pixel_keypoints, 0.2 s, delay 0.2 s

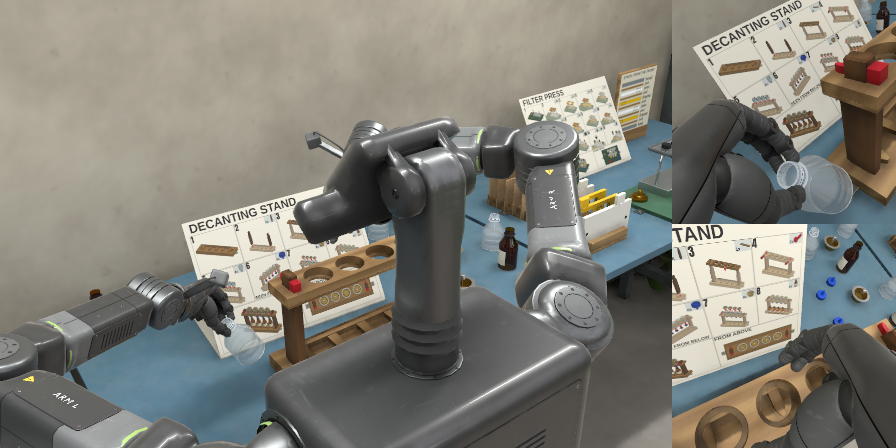R 11 13 1334, -30 90 31, 28 -22 93, 78, tips 15 0 124, 23 93 125, 7 93 125, -10 40 66, -21 39 59. L -200 179 1227, 40 68 61, 13 62 -78, 17, tips 15 -29 125, 24 -62 125, 7 -61 125, -10 -41 57, -22 -41 51. Base. Camera 910, -4 -89 -45

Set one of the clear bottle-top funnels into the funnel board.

R508442486480534473482515478t500500500m500500500r500500500l500500499 L335589456385642466384628456t500485496i499506498m499509496r500497498l500499500 B500500500
